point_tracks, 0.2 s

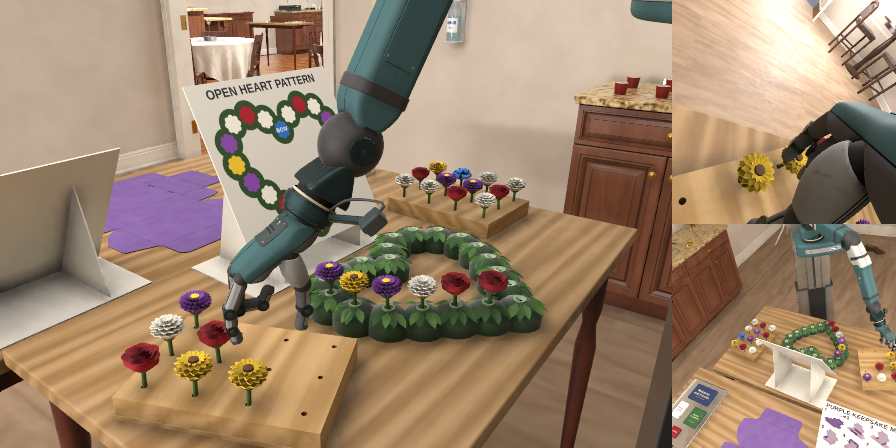R -80 123 684, 2 92 38, -93 15 -32, 42, tips 15 8 124, 15 86 125, 7 44 74. Camera 506, -1 -93 -38
0: (260.9, 233.9, 0.638)
1: (293.1, 320.8, 0.694)
2: (242.2, 331.8, 0.674)
3: (0.015, 0.008, 0.124)
4: (0.015, 0.086, 0.125)
5: (0.007, 0.044, 0.074)

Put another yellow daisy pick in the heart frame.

0: (241.0, 245.1, 0.628)
1: (274.0, 333.1, 0.683)
2: (221.8, 344.2, 0.663)
3: (0.015, 0.007, 0.124)
